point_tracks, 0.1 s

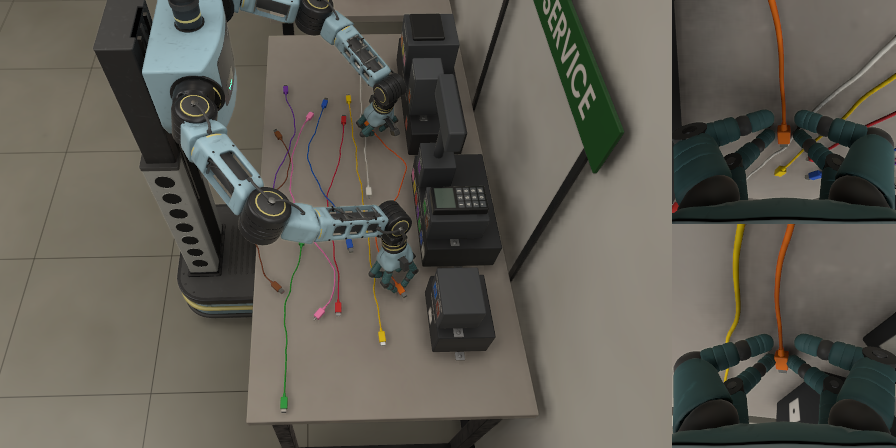R 154 145 1395, 11 70 70, 89 -39 25, 17, tips 19 -17 109, 19 17 109, -19 10 128, -19 -17 131. L 111 -289 1664, -15 32 94, -86 43 -28, 17, tips 19 17 109, 19 -16 109, -19 -18 131, -19 19 131. Base. Camera 1270, 1 -53 -85
0: (393.5, 248.2, 1.310)
1: (389.1, 282.8, 1.390)
2: (401.7, 276.7, 1.399)
3: (0.019, -0.017, 0.109)
4: (0.019, 0.017, 0.109)
5: (-0.019, 0.010, 0.128)
6: (-0.019, -0.017, 0.131)
10: (380.3, 107.7, 1.551)
11: (366.4, 130.4, 1.658)
12: (376.6, 125.7, 1.669)
13: (0.019, 0.017, 0.109)
14: (0.019, -0.016, 0.109)
15: (-0.019, -0.018, 0.131)
16: (-0.019, 0.019, 0.131)
base: (0.000, 0.000, 0.000)

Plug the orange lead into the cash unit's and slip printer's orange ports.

0: (393.7, 248.2, 1.311)
1: (389.2, 282.9, 1.390)
2: (401.8, 276.7, 1.400)
5: (-0.019, -0.003, 0.122)
6: (-0.019, -0.003, 0.125)
10: (380.3, 107.8, 1.552)
11: (366.5, 130.5, 1.659)
12: (376.7, 125.8, 1.669)
15: (-0.019, -0.003, 0.125)
16: (-0.019, 0.003, 0.126)
